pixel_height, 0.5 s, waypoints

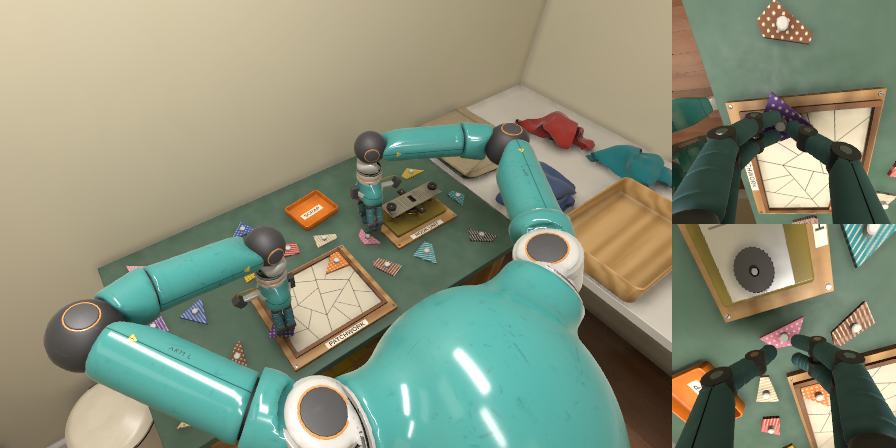R 77 821 768, 2 100 -5, 36 -6 -93, 15, tips 0 -16 145, 12 16 146, -12 16 146. L -124 815 479, 2 100 -4, -42 5 91, 5, tips 0 10 144, 12 -12 146, -12 -11 145. Base. Camera 882, -1 73 68, 100 1 0

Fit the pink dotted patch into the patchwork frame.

R367222061500500500500t500500500i500500500m500499500 L280317076500500500495t500496499i500504499m500503500 B500500500
